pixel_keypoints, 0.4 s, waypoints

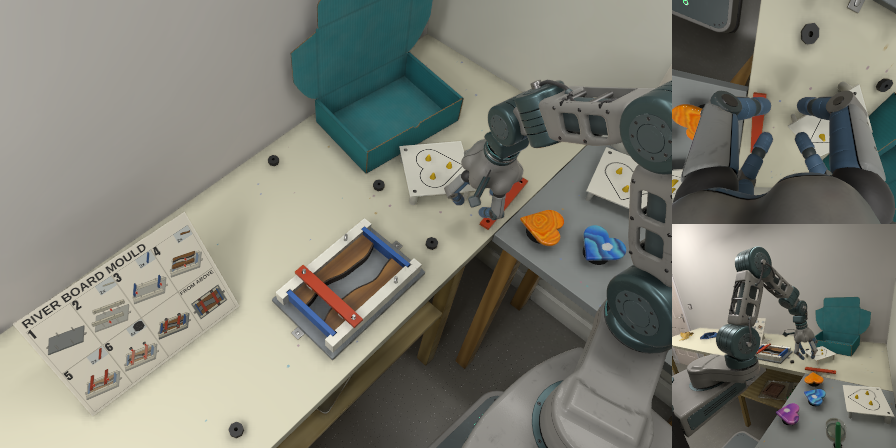R 281 -59 1195, -3 42 91, -27 -88 39, 54, tips 0 -37 157, 37 0 157, 0 36 157, -37 0 158. Base. Camera 1049, -1 -56 -83

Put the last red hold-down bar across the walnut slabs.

R683390529673471512663425524t500499500i500500500m500500500r499500500 B500500500
